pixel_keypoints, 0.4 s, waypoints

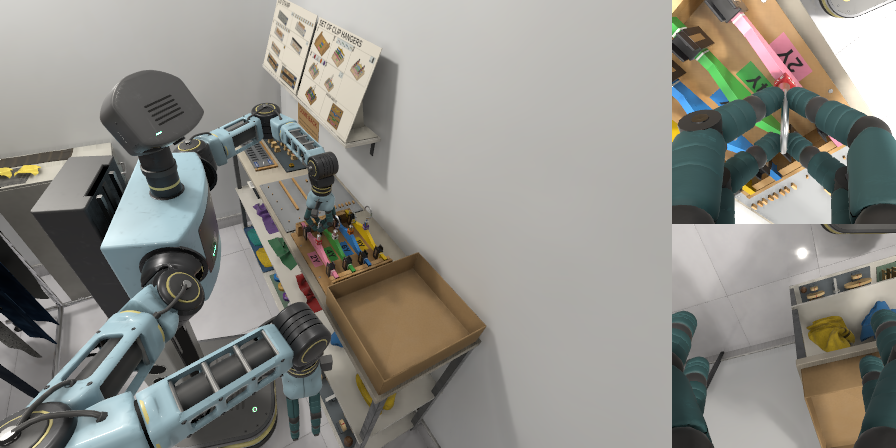R -67 321 622, -7 74 67, -20 -67 71, 112, tips 19 -66 131, 19 66 131, -19 66 131, -19 -66 131. L -52 1 1047, -7 74 67, -98 -19 10, 0, tips 19 8 130, 19 -7 131, -19 -8 130, -19 7 130. Base. Camera 874, 7 -74 -67

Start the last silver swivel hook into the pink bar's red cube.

R464707500 L485449490479492493488496489t500504500i500496500m500496500r500504500 B500500500
